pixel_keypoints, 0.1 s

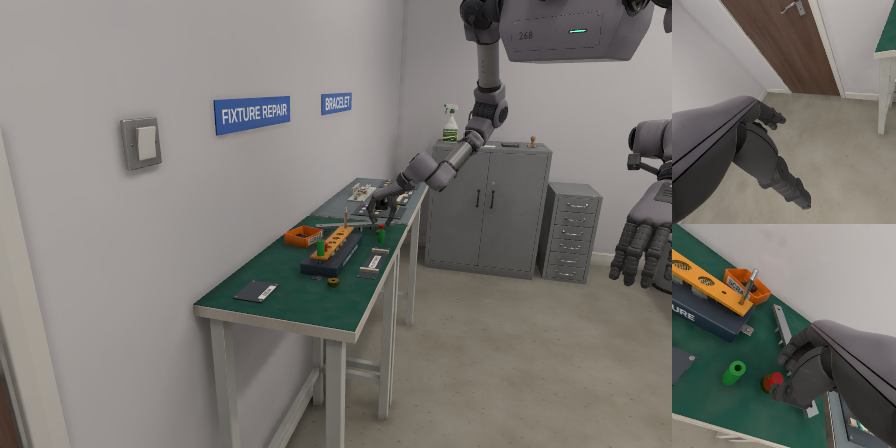R 148 -11 1431, -7 94 33, -91 -20 36, 29, tips 15 25 124, 22 69 125, 5 69 125, -11 40 66, -27 38 60. L 479 66 697, -1 95 30, 79 -18 59, 96, tips 15 12 123, 26 -105 124, 5 -106 125, -16 -106 122, -40 -102 103. Base. Camera 476, 1 -95 -30

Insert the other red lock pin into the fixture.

R548445502552501499536494506t500500500i500500500m500500500r500500500l500500499 L815450500 B500500500
